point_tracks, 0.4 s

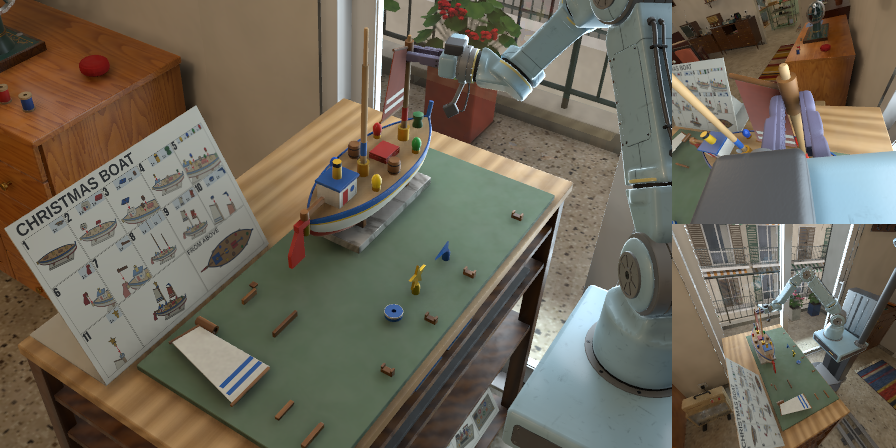R 146 -316 1524, -94 -22 26, 34 -60 72, 15. Base. Camera 1054, 0 -76 -65
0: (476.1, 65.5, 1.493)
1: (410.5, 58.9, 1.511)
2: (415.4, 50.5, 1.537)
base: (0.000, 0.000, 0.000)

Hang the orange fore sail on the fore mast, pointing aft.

0: (475.8, 67.2, 1.495)
1: (410.8, 59.7, 1.516)
2: (414.7, 53.0, 1.536)
